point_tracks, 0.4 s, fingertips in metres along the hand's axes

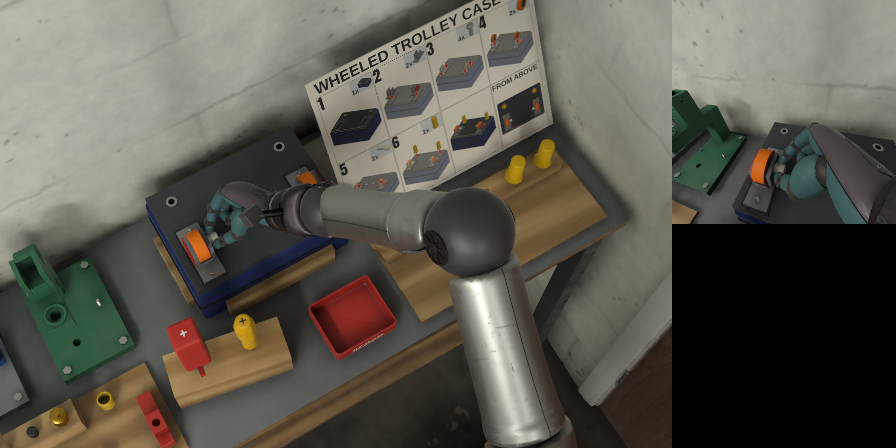R -190 17 1554, -54 61 58, -49 -79 37, 2, tips 12 34 124, 16 57 125, 6 44 63, -10 42 56, -22 41 51. Base. Camera 2330, -1 -42 -91
0: (251.1, 185.3, 1.484)
1: (216.1, 239.2, 1.550)
2: (209.9, 228.1, 1.558)
3 thumb: (0.012, 0.034, 0.124)
4 index: (0.016, 0.057, 0.125)
5 middle: (0.006, 0.044, 0.063)
6 ring: (-0.010, 0.042, 0.056)
7 little: (-0.022, 0.041, 0.051)
base: (0.000, 0.000, 0.000)

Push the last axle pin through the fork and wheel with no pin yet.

0: (255.2, 183.8, 1.487)
1: (219.6, 237.7, 1.552)
2: (213.7, 227.6, 1.559)
3 thumb: (0.019, 0.062, 0.112)
4 index: (0.021, 0.032, 0.112)
5 middle: (0.006, 0.045, 0.063)
6 ring: (-0.010, 0.044, 0.055)
7 little: (-0.022, 0.042, 0.051)
base: (0.000, 0.000, 0.002)
